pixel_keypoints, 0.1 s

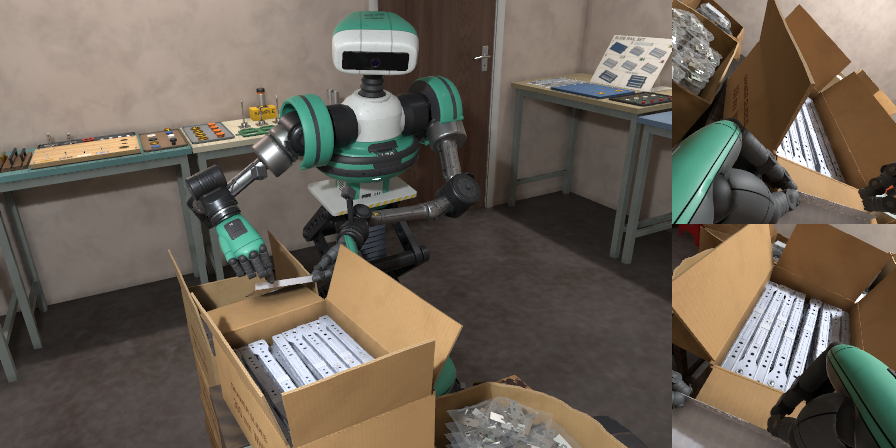R -134 104 1096, 33 81 48, 42 32 -85, 0, tips 15 41 125, 17 52 126, 6 45 64, -10 42 57, -22 42 52. L -41 110 1157, -79 46 -41, -59 -39 70, 0, tips 15 -43 124, 17 -52 126, 7 -45 63, -10 -43 56, -22 -42 51. Base. Camera 1483, -5 -92 -40

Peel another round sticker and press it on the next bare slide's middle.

R417513470435584476441593471t501510497i501493498m500500500r500500500l501499500 L524536500477573500482580500t503476489i505527486r500501501l501500501 B500500500
